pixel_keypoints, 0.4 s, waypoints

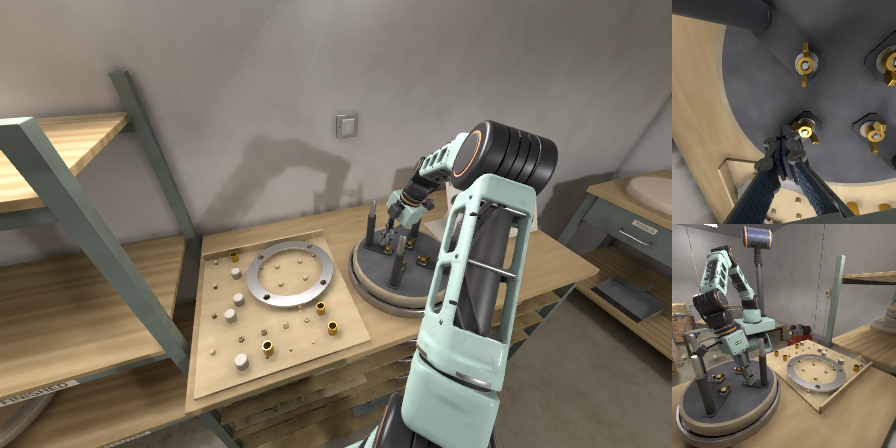R 164 53 875, -28 67 69, 48 72 -51, 0. Base. Camera 680, 0 -79 -61

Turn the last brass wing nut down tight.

R578493475558526478563533478
